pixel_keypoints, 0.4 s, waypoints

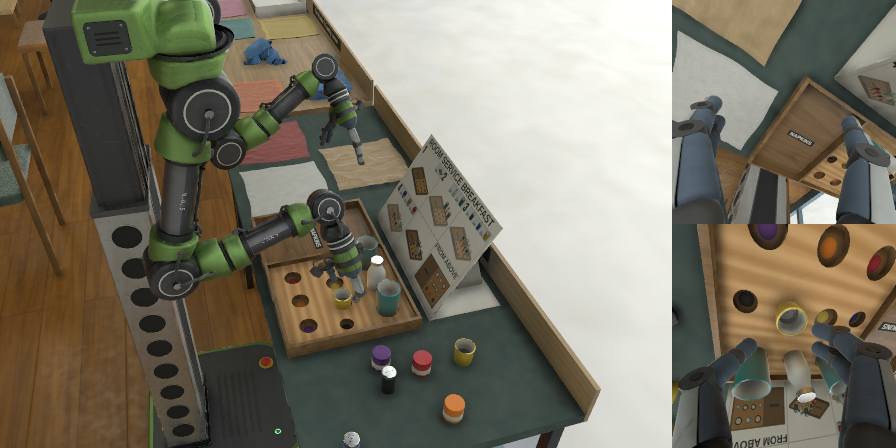R 25 147 1452, 4 62 79, -55 -64 53, 61, tips 0 -39 145, 12 38 147, -12 38 146. L 19 -213 1752, 1 78 63, 68 46 -57, 126, tips 0 75 145, 12 -74 147, -12 -74 147. Base. Camera 1135, -1 -77 -63

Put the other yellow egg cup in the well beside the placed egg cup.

R543586438553656432531616441t500498500i500502500m500502500 L506332500523403500489373500 B500500500
